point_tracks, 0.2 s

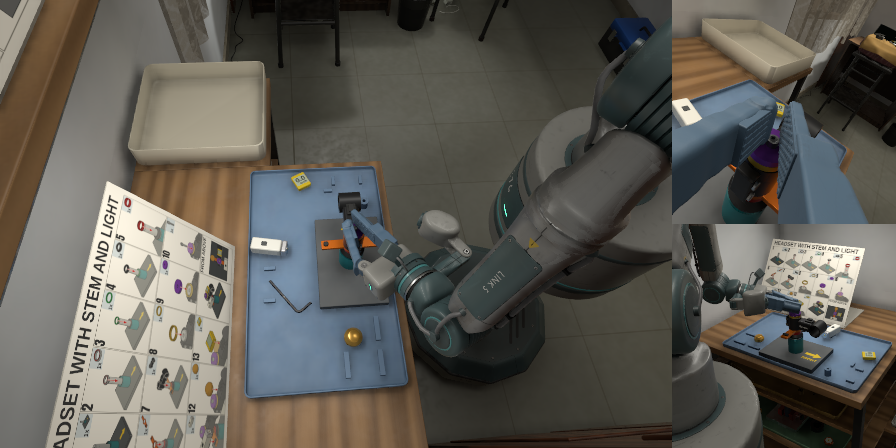R 34 -5 721, -55 -58 60, 82 -52 25, 8. Camera 801, 3 -48 -88
0: (397.4, 263.3, 0.649)
1: (347.8, 224.1, 0.717)
2: (360.4, 216.1, 0.724)

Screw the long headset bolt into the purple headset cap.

0: (389.2, 269.4, 0.646)
1: (349.1, 223.9, 0.720)
2: (361.6, 218.3, 0.725)
